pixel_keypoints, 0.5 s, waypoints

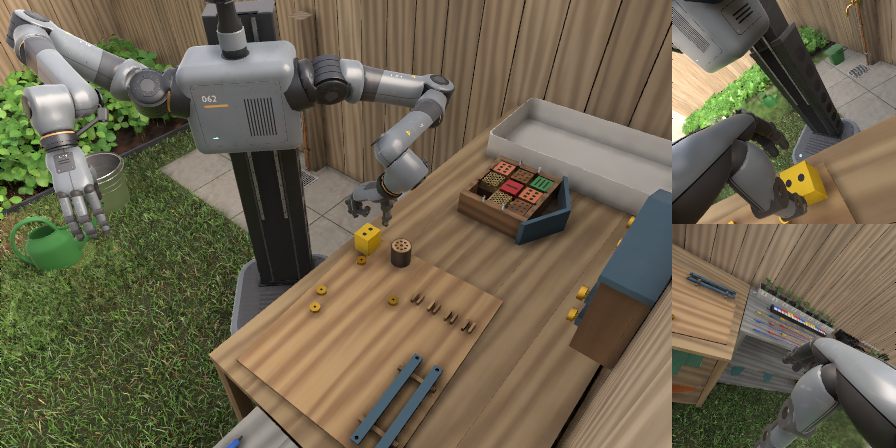R -484 -25 974, 6 73 68, 37 62 -69, 96, tips 17 -13 122, 29 106 123, 6 107 125, -18 107 121. L 90 -21 1231, 6 72 69, 83 35 -43, 64, tips 17 -6 124, 27 -87 125, 6 -87 125, -13 -40 67. Base. Camera 946, -5 -73 -68

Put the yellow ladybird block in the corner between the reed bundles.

R237409500t500500500 L530446511544511506517487515t500501500i500500500m500500500r500500500 B500500500
